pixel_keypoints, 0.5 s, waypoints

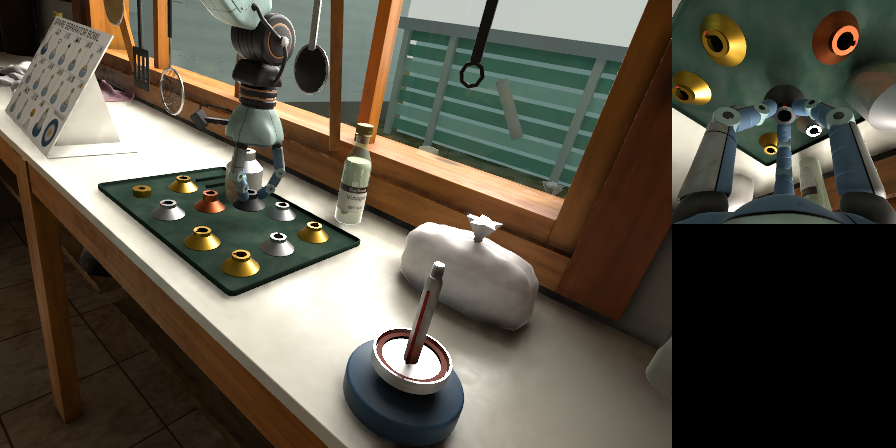R -153 -60 743, -17 90 41, 35 -34 87, 22, tips 0 -18 147, 16 9 147, -17 10 146. Base. Camera 351, 16 -90 -41

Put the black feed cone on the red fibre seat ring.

R438286234457417294460404281t500506497i493495496m507497497 B500500500
